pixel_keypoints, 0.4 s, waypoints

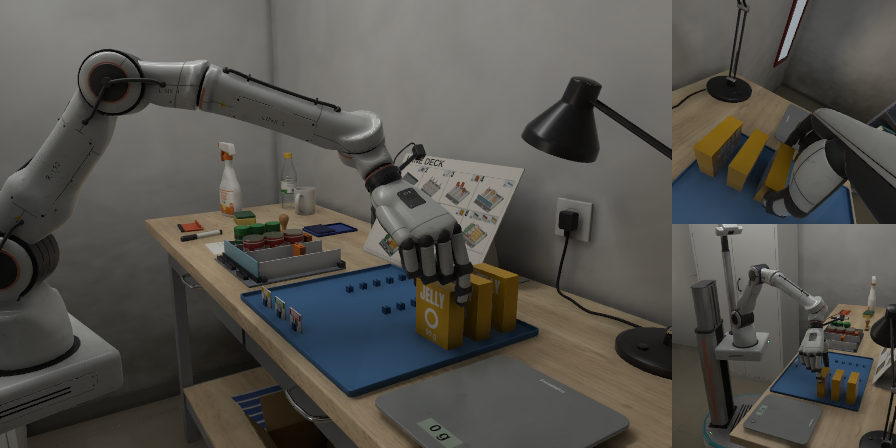R 178 106 919, 20 92 33, 50 19 -84, 57, tips 21 13 177, 21 119 178, 9 62 105, -14 57 93, -31 56 84. Base. Camera 423, -2 -97 -23

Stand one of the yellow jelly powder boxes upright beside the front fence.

R592486498591575490613589506t500513500i501486500m500500492r500500494l502502494 B500500500
